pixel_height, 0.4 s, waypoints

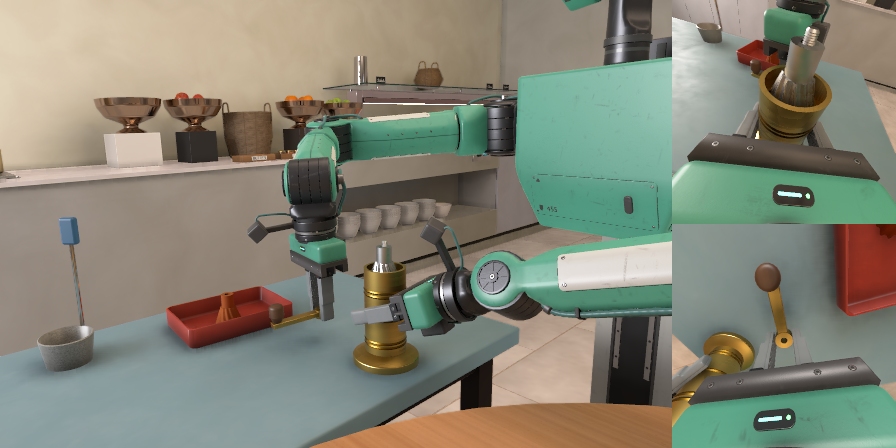R -32 285 740, 4 100 3, -49 0 87, 24. L 48 261 671, -73 34 59, 63 0 78, 59. Camera 334, -1 19 98, 100 3 0

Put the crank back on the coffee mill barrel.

R337229185497445502477 L373308073500500500490
